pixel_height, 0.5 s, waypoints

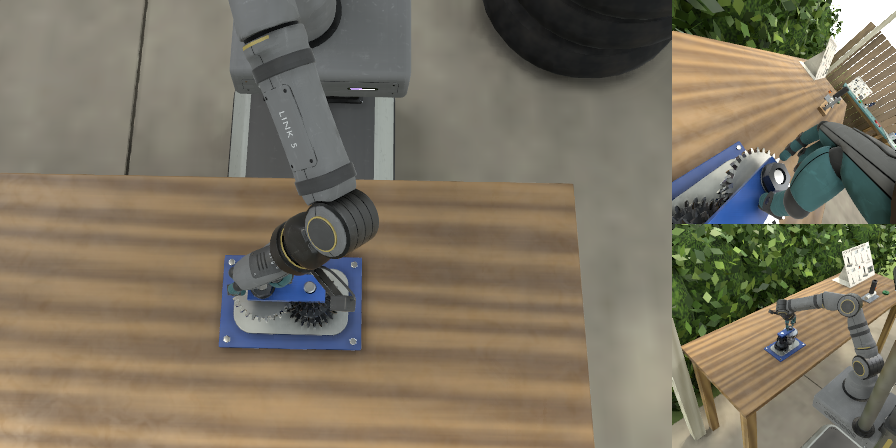R -100 902 180, -1 100 -1, -99 -1 -17, 27, tips 10 13 104, 13 67 105, 5 37 58. Base. Camera 1035, 0 96 28, 100 0 0

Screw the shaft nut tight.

R254257191501504499497t502501500i499498501m500499504 B500500500
